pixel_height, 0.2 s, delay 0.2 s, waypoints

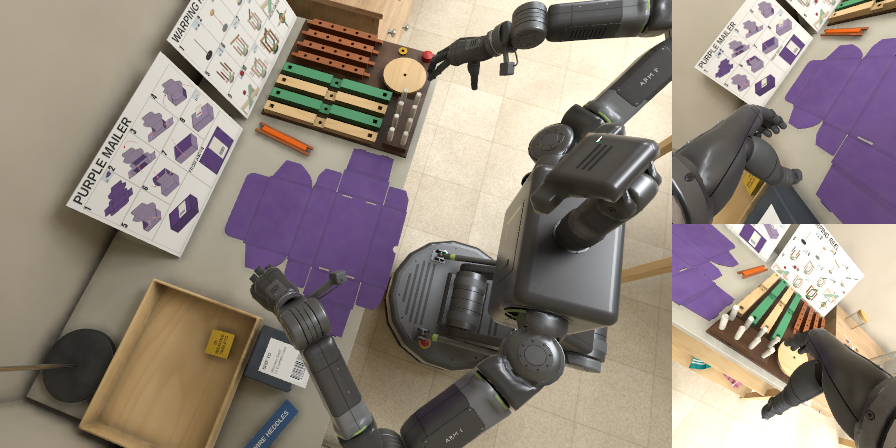R 309 834 676, 0 100 0, -95 0 30, 96, tips 15 -12 123, 21 106 124, 4 106 125, -13 107 122, -28 104 102. L -122 867 133, -3 100 3, 71 4 -71, 70, tips 15 -4 124, 21 -89 126, 3 -89 126, -13 -90 122, -28 -91 108. Base. Camera 999, 0 95 31, 100 0 0

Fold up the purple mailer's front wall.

R452080165 L316267130502526502501t500500500i500499500m500500500r500500500l500500500 B500500500
